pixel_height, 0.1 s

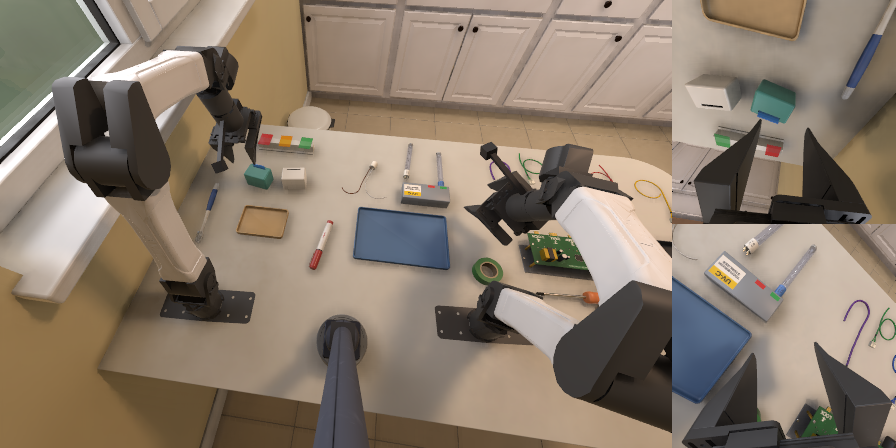R 333 527 393, -4 87 50, 73 -32 61, 75. L -239 533 516, 8 97 21, -99 5 14, 56. Camera 630, 0 85 52, 100 0 0

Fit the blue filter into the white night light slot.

L245159095512505498500
